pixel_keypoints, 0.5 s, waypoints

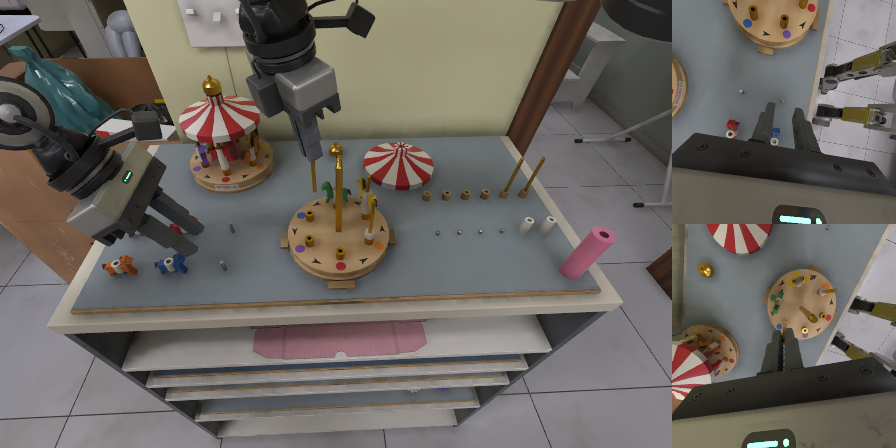R -33 -100 434, 15 59 80, 57 61 -55, 5. L -196 17 439, 50 56 66, 4 74 -67, 26. Base. Head -2 48. Camera 430, 0 -67 -74

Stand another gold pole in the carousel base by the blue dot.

R445309585464417563471428570 L169445521264550518278511517 B500500500 E499500
